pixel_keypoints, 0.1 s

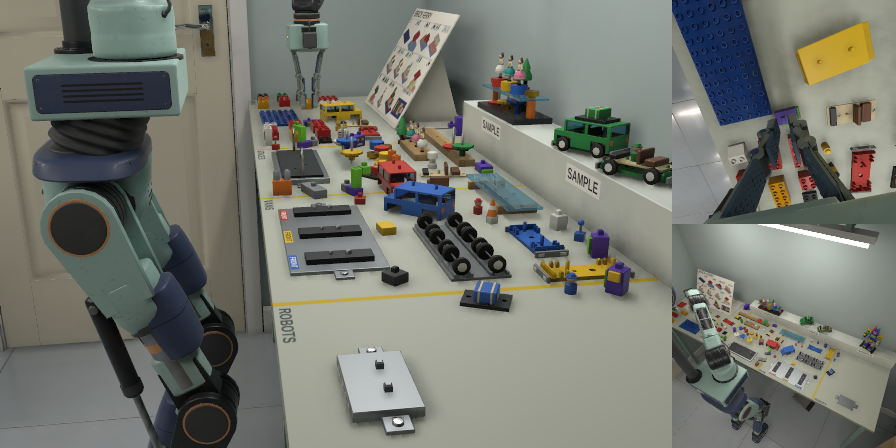R -67 -308 1828, 1 95 31, 98 -7 17, 16. Base. Camera 349, -1 -95 -32

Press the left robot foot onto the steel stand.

R471250502465325503479324503 B500500500
